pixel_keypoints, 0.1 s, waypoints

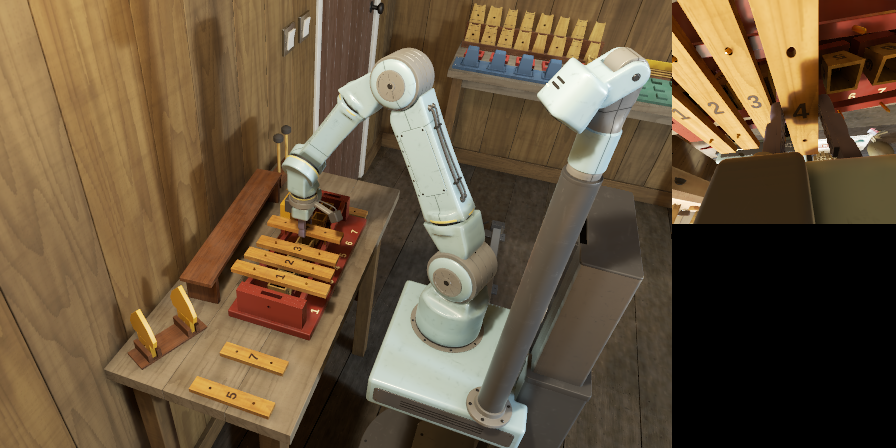R -83 17 1334, -5 78 62, 31 -58 75, 33. Base. Camera 979, 5 -78 -62

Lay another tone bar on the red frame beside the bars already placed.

R467452503463518506469504500 B500500500
